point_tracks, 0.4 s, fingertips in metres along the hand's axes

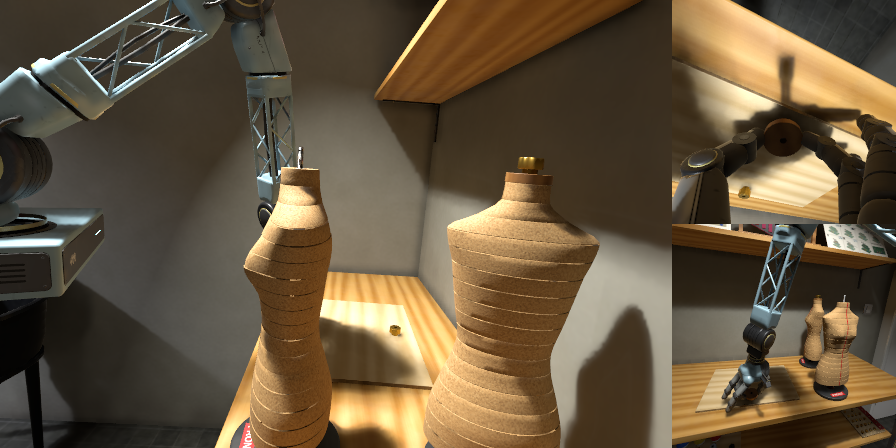R -82 237 942, 19 95 27, -36 -19 91, 44, tips 0 -36 176, 30 101 173, 0 32 177, -30 100 174. Camera 449, 7 -98 -17
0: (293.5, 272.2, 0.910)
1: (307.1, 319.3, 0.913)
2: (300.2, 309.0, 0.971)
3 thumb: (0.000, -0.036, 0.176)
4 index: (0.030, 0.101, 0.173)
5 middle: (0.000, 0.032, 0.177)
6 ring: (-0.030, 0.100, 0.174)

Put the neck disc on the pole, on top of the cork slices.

0: (293.7, 269.5, 0.909)
1: (306.4, 315.5, 0.918)
2: (301.1, 307.7, 0.963)
3 thumb: (0.000, -0.021, 0.172)
4 index: (0.030, 0.094, 0.177)
5 middle: (0.000, 0.010, 0.171)
6 ring: (-0.030, 0.100, 0.175)
